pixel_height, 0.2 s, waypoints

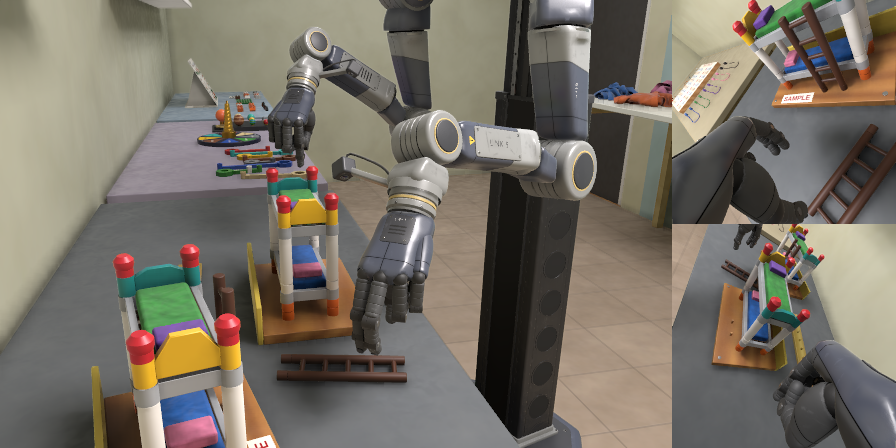R -73 241 1121, 0 100 -1, -31 -1 -95, 0, tips 21 44 80, 17 48 125, 6 43 74, -10 40 66, -22 39 59. L 50 337 622, -1 100 -2, 40 2 92, 65, tips 15 -6 124, 23 -86 126, 7 -87 125, -10 -40 66, -21 -39 59. Base. Camera 426, 0 32 95, 100 1 0

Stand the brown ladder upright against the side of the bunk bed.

R299159184500500500500t501500500i500500500m500500500r500500501l500500500 L379331073499482500500t500500500i500500500m500500500r500500500l500500500 B500500500
